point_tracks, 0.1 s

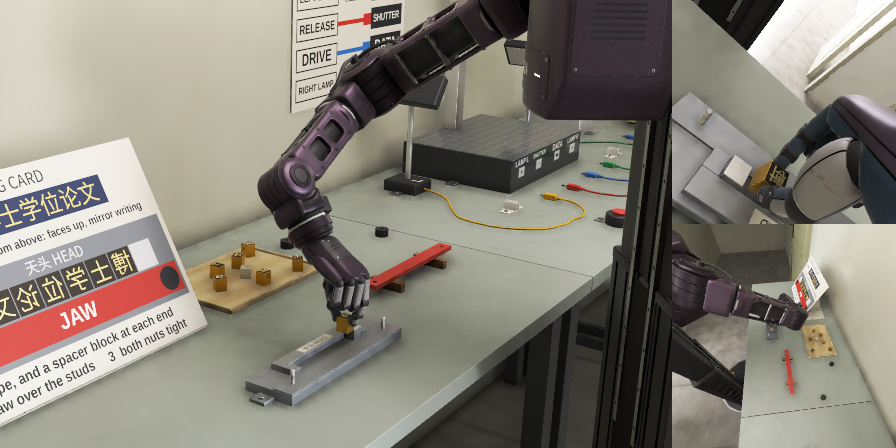R 13 130 1515, -2 95 31, 81 20 -55, 6, tips 13 26 104, 14 51 105, 6 38 52, -9 35 47, -18 35 43. Base. Camera 1448, 3 -95 -31
0: (346.6, 234.4, 1.478)
1: (336.7, 313.2, 1.522)
2: (352.1, 317.8, 1.508)
3: (0.013, 0.026, 0.104)
4: (0.014, 0.051, 0.105)
5: (0.006, 0.038, 0.052)
6: (-0.009, 0.035, 0.047)
7: (-0.018, 0.035, 0.043)
base: (0.000, 0.000, 0.000)

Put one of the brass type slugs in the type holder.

0: (346.7, 240.3, 1.481)
1: (338.5, 319.3, 1.524)
2: (350.2, 322.8, 1.513)
3: (0.014, 0.037, 0.100)
4: (0.015, 0.040, 0.101)
5: (0.006, 0.037, 0.053)
6: (-0.009, 0.036, 0.047)
